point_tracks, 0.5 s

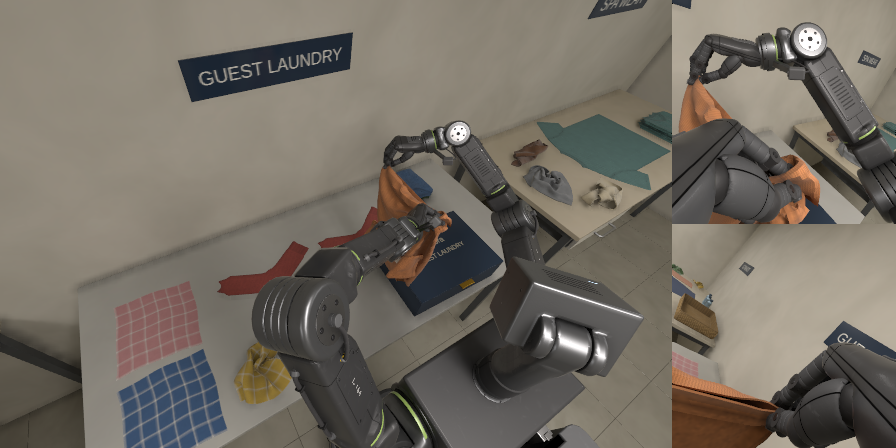R 152 -173 898, -54 56 63, -84 -34 -42, 0, tips 13 37 104, 19 45 106, 3 37 105, -11 38 102, -24 40 91. L 257 -1 749, 84 28 48, 10 77 -63, 0, tips 15 -40 103, 20 -49 107, 2 -41 105, -10 -38 103, -23 -40 91. Base. Camera 1116, 5 -64 -77
0: (415.4, 133.8, 0.823)
1: (389.3, 165.6, 0.902)
2: (384.0, 162.7, 0.894)
3: (0.013, 0.037, 0.104)
4: (0.019, 0.045, 0.106)
5: (0.003, 0.037, 0.105)
6: (-0.011, 0.038, 0.102)
7: (-0.024, 0.040, 0.091)
10: (404.3, 207.8, 0.692)
11: (441.2, 225.6, 0.742)
12: (438.6, 219.3, 0.755)
13: (0.015, -0.040, 0.103)
14: (0.020, -0.049, 0.107)
15: (0.002, -0.041, 0.105)
16: (-0.010, -0.038, 0.103)
17: (-0.023, -0.040, 0.091)
base: (0.000, 0.000, 0.000)

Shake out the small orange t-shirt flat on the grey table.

0: (416.9, 132.1, 0.819)
1: (390.4, 164.1, 0.899)
2: (385.2, 161.5, 0.890)
3: (0.020, 0.077, 0.072)
4: (0.015, 0.015, 0.090)
5: (0.005, 0.025, 0.097)
10: (410.7, 210.4, 0.697)
11: (447.3, 228.5, 0.746)
12: (444.7, 222.3, 0.758)
13: (0.021, -0.077, 0.073)
14: (0.013, -0.014, 0.088)
15: (0.005, -0.028, 0.097)
